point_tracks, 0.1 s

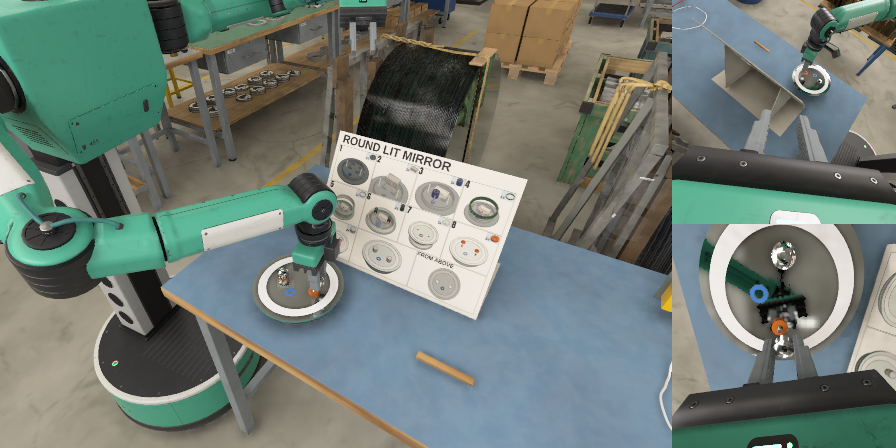R -37 115 822, 3 77 64, 34 -61 71, 23. L 64 -413 930, 0 98 -19, -100 1 1, 33. Base. Camera 686, -2 -77 -63
0: (313.4, 235.1, 0.745)
1: (313.2, 285.6, 0.807)
2: (320.9, 271.0, 0.837)
10: (361.4, 2.8, 0.953)
11: (351.1, 47.7, 0.930)
12: (373.5, 47.4, 0.930)
base: (0.000, 0.000, 0.000)

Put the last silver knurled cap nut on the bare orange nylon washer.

0: (313.4, 236.4, 0.746)
1: (315.6, 282.8, 0.816)
2: (319.1, 276.0, 0.830)
10: (361.4, 2.7, 0.953)
11: (351.0, 47.6, 0.930)
12: (373.4, 47.3, 0.930)
